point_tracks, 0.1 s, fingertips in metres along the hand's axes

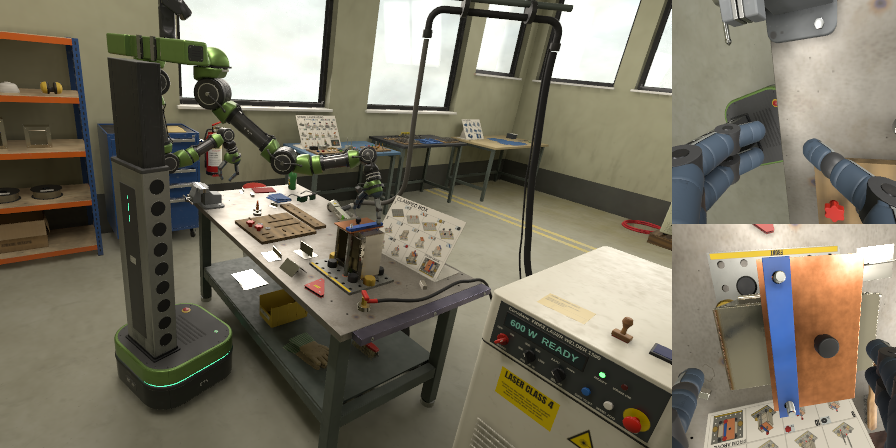R 132 -45 1727, -18 87 46, -58 -47 67, 126, tips 0 -74 146, 12 73 147, -12 73 147. L -605 -256 2270, -35 91 22, 84 20 51, 30, tips 0 24 146, 12 -23 147, -12 -23 147. Base. Camera 1617, 10 -93 -36
0: (372.8, 186.2, 1.672)
1: (377.8, 220.4, 1.678)
2: (355.9, 204.6, 1.776)
3 thumb: (0.000, -0.074, 0.146)
4 index: (0.012, 0.073, 0.147)
5 middle: (-0.012, 0.073, 0.147)
10: (231.7, 156.1, 2.243)
11: (229.6, 177.8, 2.283)
12: (220.8, 175.4, 2.257)
13 thumb: (0.000, 0.024, 0.146)
14 index: (0.012, -0.023, 0.147)
15 middle: (-0.012, -0.023, 0.147)
base: (0.000, 0.000, 0.000)

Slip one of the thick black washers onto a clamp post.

0: (370.6, 185.4, 1.680)
1: (375.5, 219.5, 1.684)
2: (353.8, 204.1, 1.783)
3 thumb: (0.000, -0.070, 0.145)
4 index: (0.012, 0.070, 0.147)
5 middle: (-0.012, 0.069, 0.147)
10: (231.7, 156.1, 2.243)
11: (229.6, 177.8, 2.283)
12: (220.7, 175.4, 2.257)
15 middle: (-0.012, -0.023, 0.146)
